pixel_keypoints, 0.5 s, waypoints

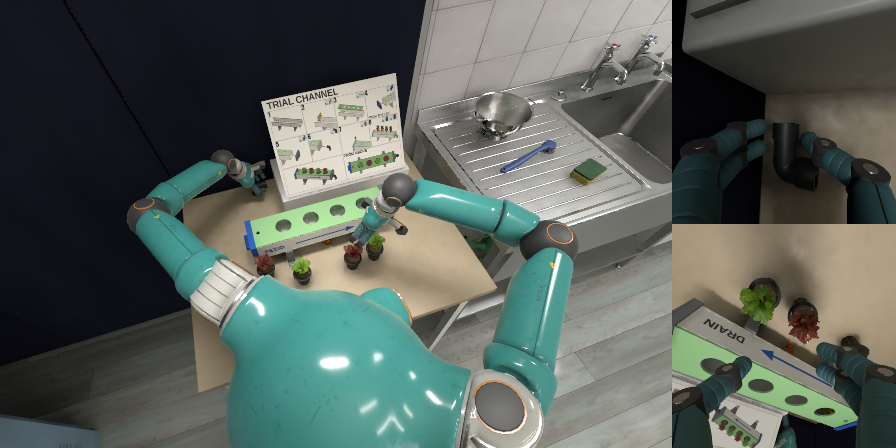R 77 15 923, -24 37 90, -53 72 -44, 64, tips 0 -41 146, 12 40 147, -12 40 147. L -275 -149 1236, 28 16 95, 30 92 -25, 32, tips 0 25 145, 12 -25 147, -12 -25 147. Base. Camera 933, -2 -59 -81

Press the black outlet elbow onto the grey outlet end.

R542479501533492499520521502t500500500i500500500m500501500 L407424502426445504424434499t500489500i500513500m500512500 B500500500
